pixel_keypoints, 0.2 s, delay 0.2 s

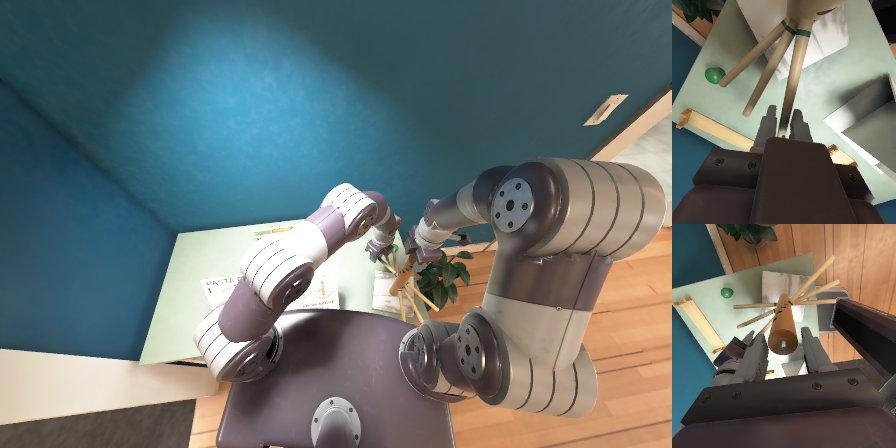R 231 107 665, 1 56 83, 11 82 -56, 47. L 152 122 850, 0 57 82, -74 55 -38, 23. Base. Camera 933, 0 -57 -82

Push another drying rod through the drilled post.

R589522500573537500580568500 L543514464534546468542536469 B500500500
